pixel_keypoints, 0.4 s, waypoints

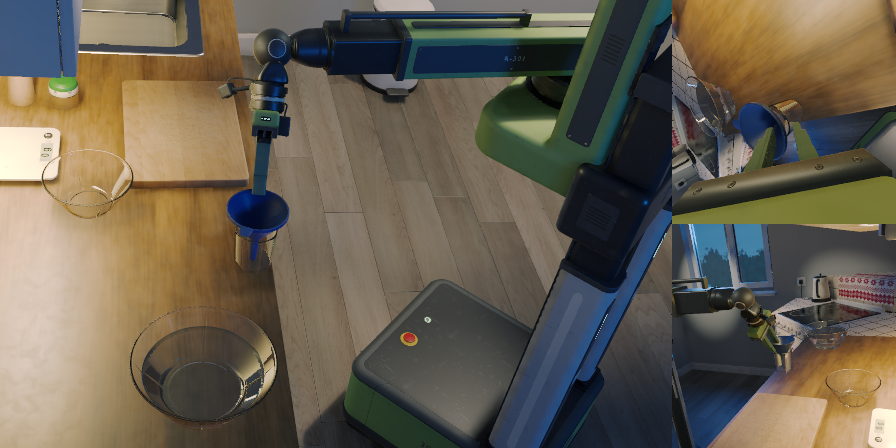R -143 -68 1745, -11 98 13, -7 -14 99, 30. Camera 1265, 14 -74 -66

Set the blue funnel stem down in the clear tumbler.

R432294524427381504426390503
